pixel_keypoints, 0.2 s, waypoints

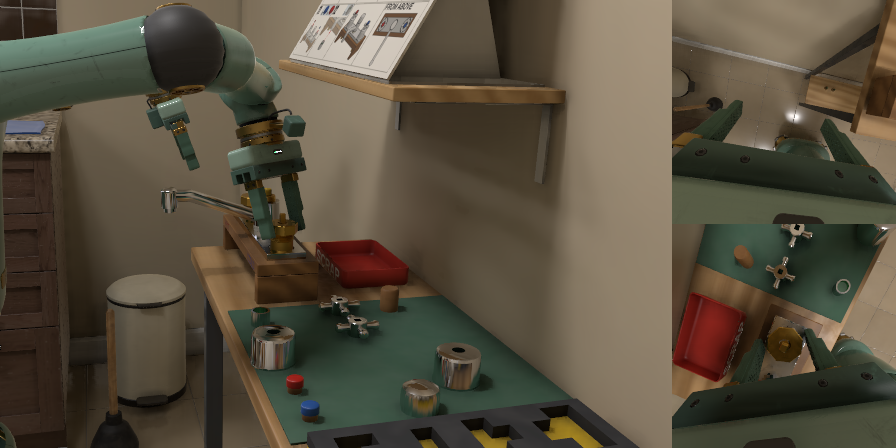R -78 4 1101, 22 97 4, -61 17 -78, 56. L -290 -131 1492, 29 90 34, 29 25 -92, 110. Base. Camera 385, 4 -97 -25

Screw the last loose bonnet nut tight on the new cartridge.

R420386483452494505439514493 L331314500 B500501500
